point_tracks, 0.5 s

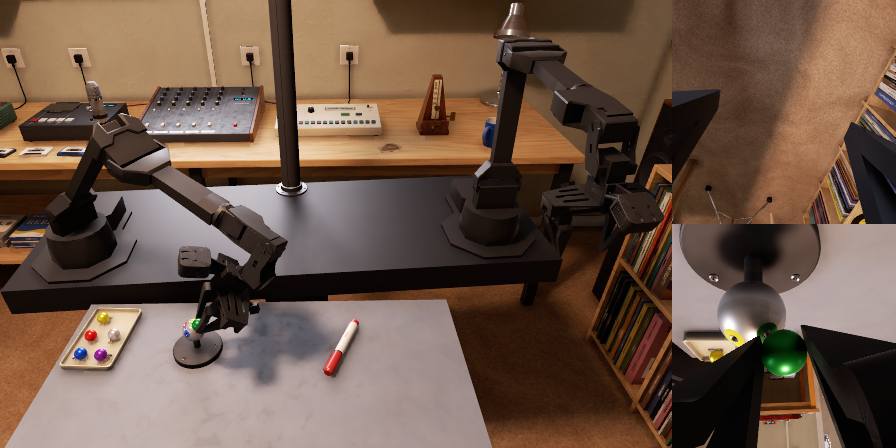R -239 174 831, -67 67 34, 26 63 -73, 21. L 395 39 760, 7 84 54, 99 -10 3, 66. Camera 682, -1 -84 -54
0: (239.6, 279.5, 0.791)
1: (198.2, 313.3, 0.846)
2: (199.3, 331.6, 0.816)
10: (598.5, 181.0, 0.695)
11: (607.4, 244.7, 0.761)
12: (554.9, 250.2, 0.759)

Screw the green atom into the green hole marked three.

0: (239.6, 279.5, 0.790)
1: (205.1, 314.3, 0.857)
2: (191.7, 330.8, 0.805)
10: (598.4, 181.0, 0.695)
11: (607.4, 244.6, 0.761)
12: (554.9, 250.1, 0.759)
